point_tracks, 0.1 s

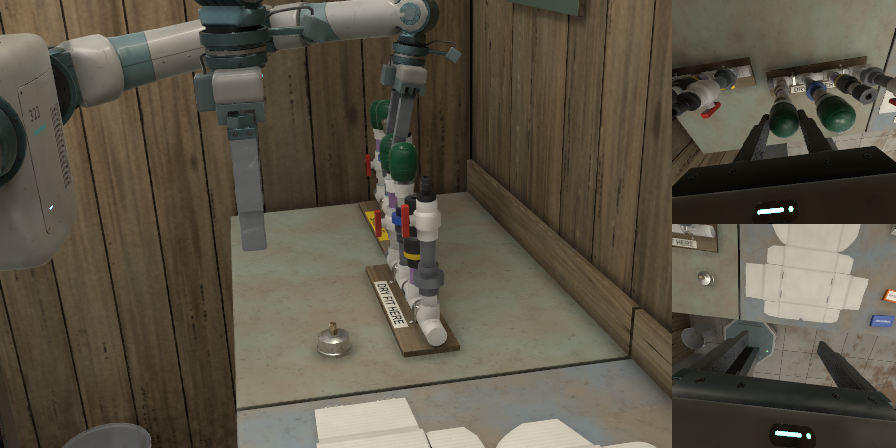R -92 -10 844, 6 93 36, 11 35 -93, 128. L 113 -148 1502, -14 94 31, 15 33 -93, 52. Base. Camera 682, -6 -93 -36
0: (240.9, 107.1, 0.802)
1: (251.6, 193.4, 0.913)
2: (252.7, 239.0, 0.775)
10: (403.0, 86.8, 1.464)
11: (396.6, 152.1, 1.468)
12: (388.7, 143.2, 1.535)
base: (0.000, 0.000, 0.000)

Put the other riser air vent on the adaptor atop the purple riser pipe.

10: (403.0, 87.2, 1.464)
11: (396.0, 151.8, 1.473)
12: (389.2, 144.1, 1.531)
